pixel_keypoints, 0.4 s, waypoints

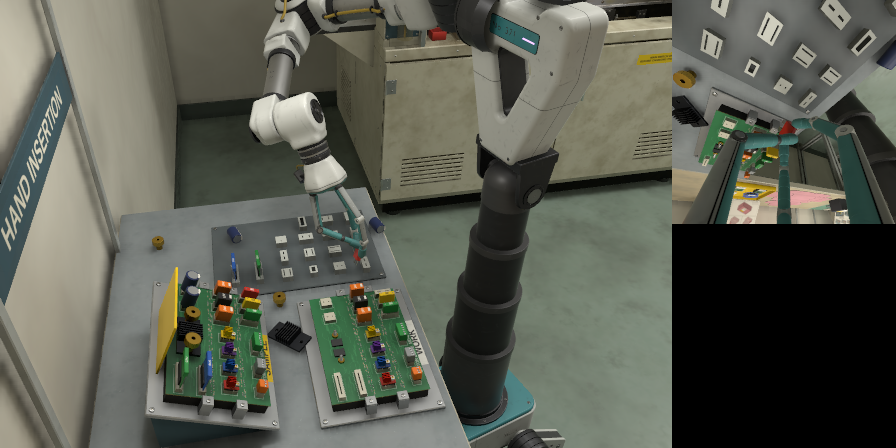R 35 55 1255, 35 89 29, 92 -38 6, 27, tips 0 17 188, 18 10 201, -19 11 201. Base. Camera 892, -1 -79 -61

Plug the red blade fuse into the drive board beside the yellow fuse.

R509462493518549491533545478t500500500i487499497m514499497 B500500500
